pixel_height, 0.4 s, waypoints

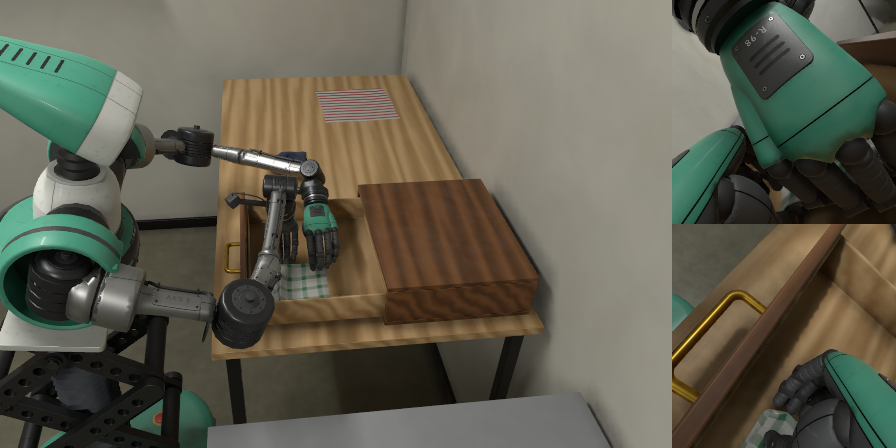R -117 923 1089, 5 90 -44, -12 44 89, 23, tips 15 28 125, 21 66 125, 4 66 125, -12 66 121, -27 68 109. L -28 921 1100, 6 90 -43, -12 43 89, 23, tips 15 -28 124, 21 -66 125, 4 -66 125, -13 -66 122, -28 -67 109. Base. Camera 967, 1 59 81, 100 -2 0

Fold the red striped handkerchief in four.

R275258054503500500504t500498500i500502500m500502500r500502500l500503500 L313255055503501500505t500503500i500497500m500497500r500497500l500496500 B500500500
